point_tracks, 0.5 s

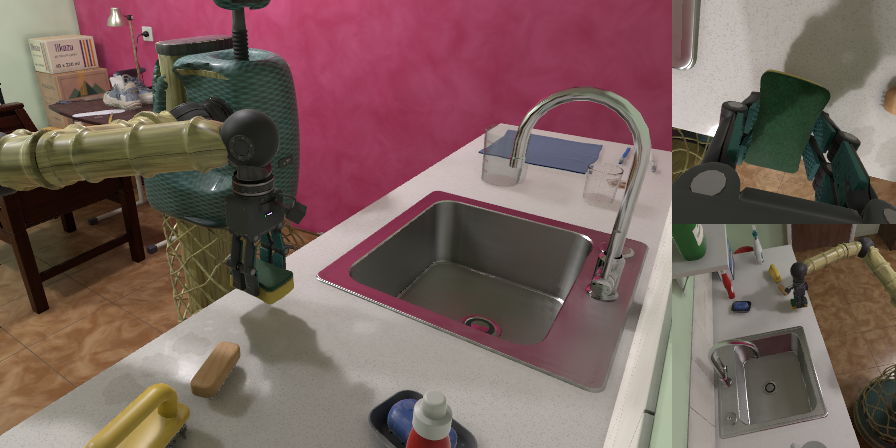R -127 83 834, -1 89 45, -58 36 -73, 53. Camera 1429, 1 -89 -45
0: (254.0, 207.2, 0.780)
1: (273.5, 263.4, 0.860)
2: (243.1, 282.4, 0.807)

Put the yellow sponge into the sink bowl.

0: (327.4, 185.3, 0.827)
1: (339.0, 240.8, 0.907)
2: (315.0, 256.9, 0.854)
